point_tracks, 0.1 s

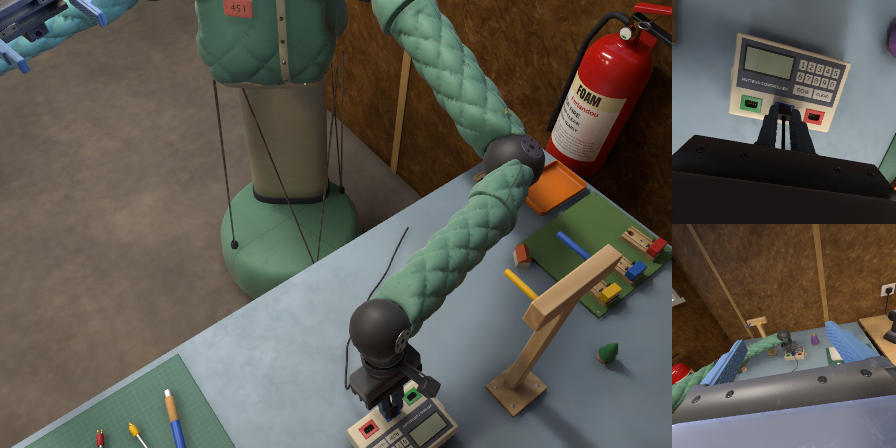R -368 -247 762, 74 57 -34, -67 64 -39, 110. L 93 308 973, 15 74 65, -80 47 -36, 17. Camera 1029, 0 -60 -80
0: (8.8, -2.1, 0.803)
1: (98.9, 13.3, 0.788)
2: (15.3, 63.3, 0.737)
10: (383.7, 363.3, 0.894)
11: (381.7, 411.1, 0.966)
12: (398.4, 398.3, 0.979)

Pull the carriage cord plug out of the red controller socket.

0: (9.2, -1.4, 0.803)
1: (99.3, 14.1, 0.787)
2: (15.7, 64.0, 0.737)
10: (384.9, 364.1, 0.891)
11: (386.0, 408.4, 0.967)
12: (395.1, 401.4, 0.974)
